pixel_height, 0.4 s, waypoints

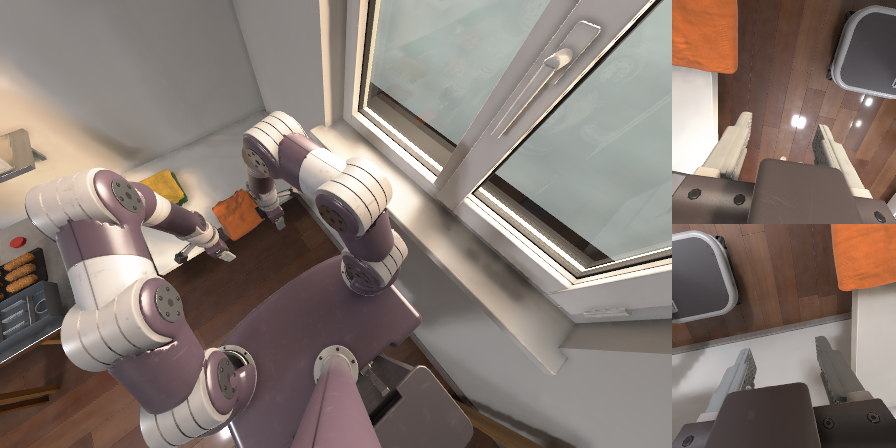R -224 741 390, -6 100 5, -61 -8 79, 66. L -386 741 270, -4 100 7, 61 8 -79, 67. Base. Camera 892, 0 90 45, 100 0 0

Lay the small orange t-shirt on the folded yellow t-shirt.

R272221105533500542500 L229246106549500522500 B500500500
